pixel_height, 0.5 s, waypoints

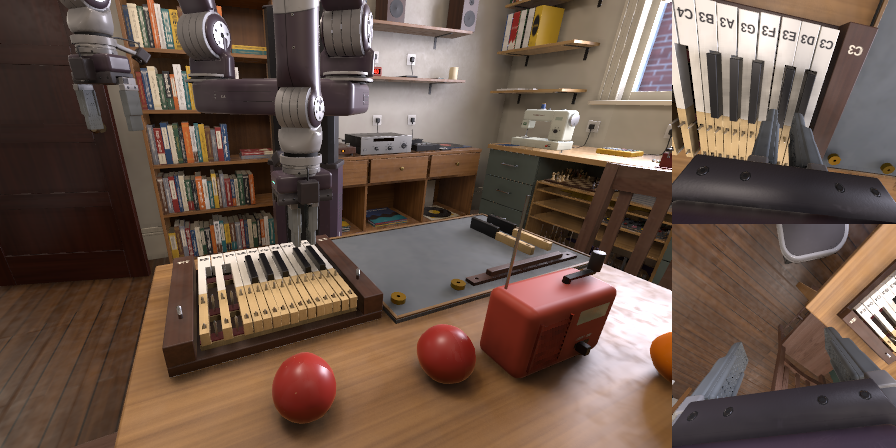R -448 45 661, 0 100 0, 96 0 -27, 94. L -58 233 526, 0 100 0, 92 0 39, 17. Base. Camera 341, 0 36 93, 100 -1 0

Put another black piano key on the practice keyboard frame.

R114123296500500500500 L390219109500500500500 B500500500
